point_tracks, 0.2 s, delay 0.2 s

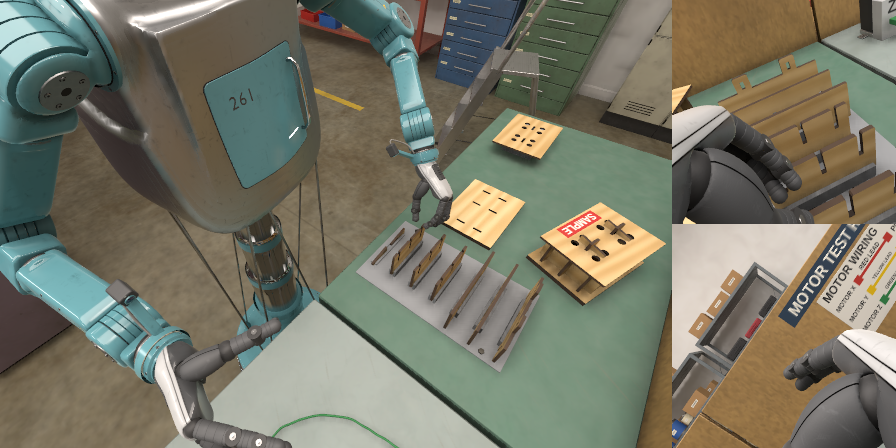R -66 164 339, 97 -23 -4, 15 76 -63, 96, tips 15 -12 123, 21 106 124, 4 106 125. L 210 -10 793, -24 83 50, -76 -48 44, 17, tips 15 -31 125, 21 -63 125, 4 -63 125. Base. Camera 1587, -2 -67 -74
0: (161.1, 404.9, 0.344)
1: (269.9, 327.2, 0.376)
2: (273.3, 447.9, 0.302)
3: (0.015, -0.012, 0.123)
4: (0.021, 0.106, 0.124)
5: (0.004, 0.106, 0.125)
10: (441.6, 174.0, 0.733)
11: (415.0, 215.4, 0.801)
12: (428.3, 222.7, 0.785)
13: (0.015, -0.031, 0.125)
14: (0.021, -0.063, 0.125)
15: (0.004, -0.063, 0.125)
base: (0.000, 0.000, 0.000)

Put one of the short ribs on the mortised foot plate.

10: (437.9, 180.3, 0.742)
11: (412.2, 220.8, 0.810)
12: (425.3, 228.1, 0.793)
